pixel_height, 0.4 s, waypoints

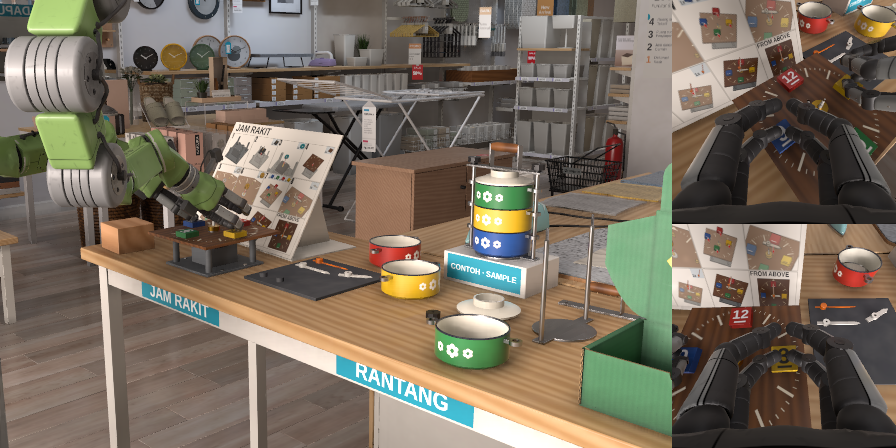R -204 350 1630, 55 60 58, 73 0 -68, 4, tips 18 -10 147, 18 10 147, -18 11 147, -18 -11 146. L -302 350 1723, 79 60 11, 14 1 -99, 3, tips 19 9 147, 18 -10 146, -18 -10 146, -18 10 146. Base. Camera 462, 0 22 98, 100 0 0

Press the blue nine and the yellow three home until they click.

R234231085498500501499t500500500i500501500m500499500r500502500 L194220085499500502501t500501500i500500500m500499501r500501501 B500500500
